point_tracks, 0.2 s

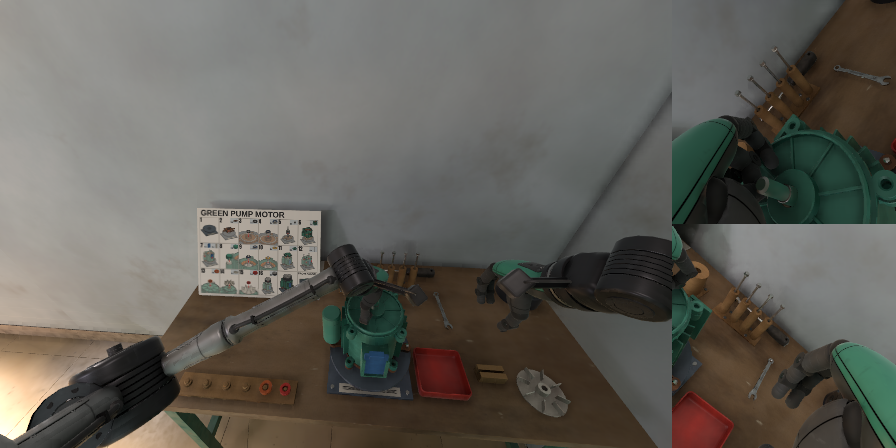R 280 152 436, 1 82 57, -2 -57 82, 39, tips 15 20 124, 24 74 126, 6 73 125, -10 40 66, -21 39 59. L 85 187 559, 2 84 54, -45 49 -75, 33, tips 16 -14 109, 16 -80 110, 6 -43 74, -10 -41 65, -22 -39 59. Base. Camera 691, 0 -82 -57
0: (522.3, 259.1, 0.367)
1: (503.4, 324.4, 0.412)
2: (485.0, 295.6, 0.460)
3: (0.015, 0.020, 0.124)
4: (0.024, 0.074, 0.126)
5: (0.006, 0.073, 0.125)
6: (-0.010, 0.040, 0.066)
7: (-0.021, 0.039, 0.059)
10: (376.6, 266.2, 0.494)
11: (368.6, 314.7, 0.539)
12: (376.5, 297.3, 0.579)
13: (0.016, -0.014, 0.109)
14: (0.016, -0.080, 0.110)
15: (0.006, -0.043, 0.074)
16: (-0.010, -0.041, 0.065)
17: (-0.022, -0.039, 0.059)
base: (0.000, 0.000, 0.000)

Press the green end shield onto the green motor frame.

0: (522.3, 259.1, 0.367)
1: (503.4, 324.3, 0.412)
2: (485.1, 295.6, 0.460)
4: (0.023, 0.074, 0.126)
6: (-0.010, 0.040, 0.065)
10: (371.8, 260.5, 0.492)
11: (365.4, 307.0, 0.543)
12: (371.2, 294.9, 0.571)
13: (0.017, -0.026, 0.106)
14: (0.017, -0.068, 0.107)
16: (-0.010, -0.040, 0.066)
17: (-0.021, -0.039, 0.060)
